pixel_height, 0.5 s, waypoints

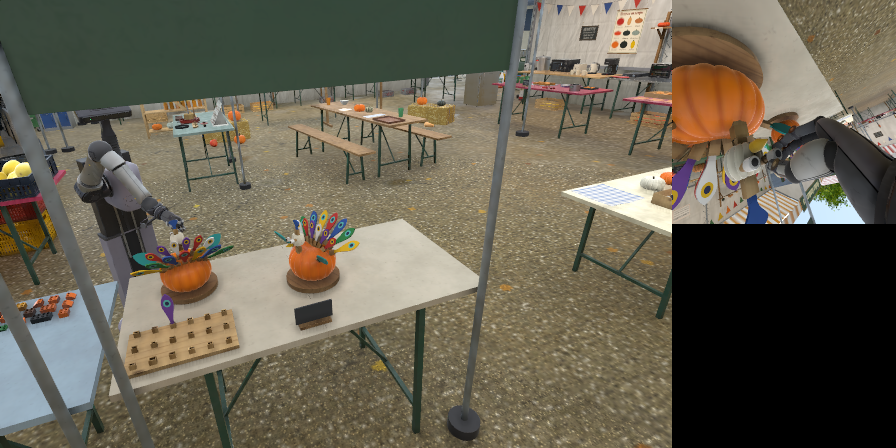R -710 709 1487, 51 5 -86, 68 59 44, 7, tips 12 30 104, 20 52 106, 5 47 104, -8 37 46. Base. Camera 936, -2 43 90, 100 5 0

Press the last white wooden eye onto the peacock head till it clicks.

R177229227501497504493t502507498i499492497m500499500r500500500 B500500500
